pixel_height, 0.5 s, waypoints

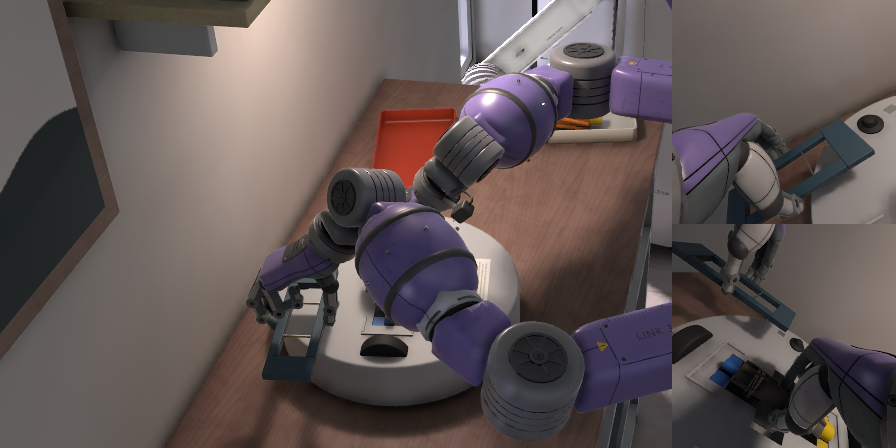R -22 978 1200, -1 100 -1, -99 -1 16, 18, tips 15 23 124, 16 69 125, 6 44 67, -10 40 59. L -145 926 1073, 0 100 0, 99 0 -16, 54, tips 15 -12 125, 23 -81 125, 6 -81 125, -11 -43 56. Base. Camera 1064, -6 59 80, 99 11 0

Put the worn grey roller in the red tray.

R395216137500500500486t501514497i502487497m500501496r500502497 L300315138500501500485t503461490i498520496m500520495r500500500 B500500500
